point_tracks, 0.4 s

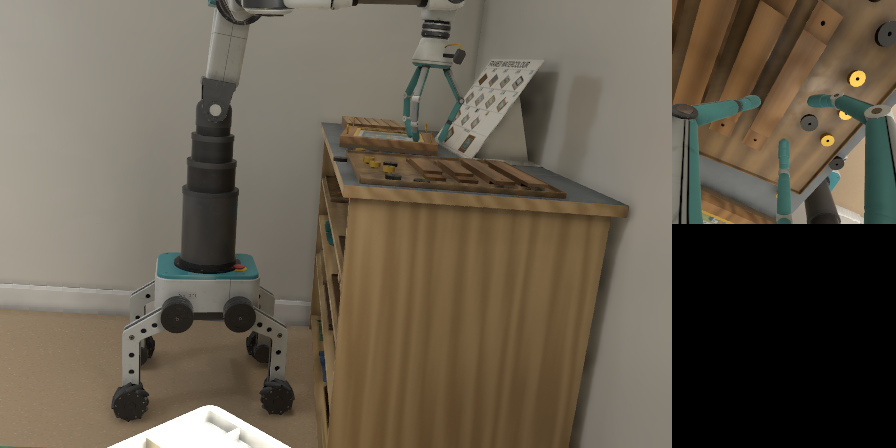R 189 -193 1448, -9 97 24, -99 -8 -7, 67, tips 0 -40 199, 35 20 199, -35 20 199. Base. Camera 1016, 8 -97 -23
0: (429.0, 77.6, 1.418)
1: (441.7, 135.8, 1.451)
2: (402.2, 132.3, 1.444)
3: (0.000, -0.040, 0.199)
4: (0.035, 0.020, 0.199)
5: (-0.035, 0.020, 0.199)
base: (0.000, 0.000, 0.000)

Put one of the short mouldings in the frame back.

0: (427.7, 93.5, 1.414)
1: (441.0, 151.4, 1.446)
2: (401.1, 148.2, 1.439)
